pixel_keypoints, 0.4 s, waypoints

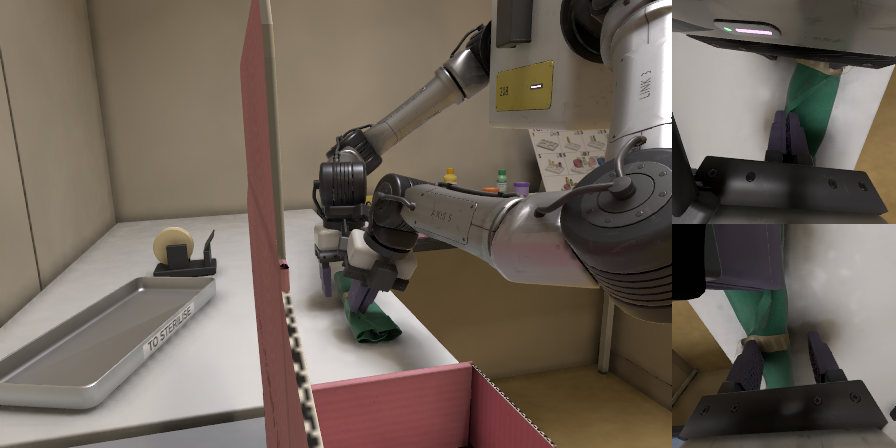R 17 104 820, 3 98 22, -98 7 -19, 55. L 34 114 731, -35 82 46, 93 26 25, 2. Base. Camera 313, -3 -98 -21

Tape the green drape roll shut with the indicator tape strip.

R511498506530598504494603507 L553516500527612499516608501
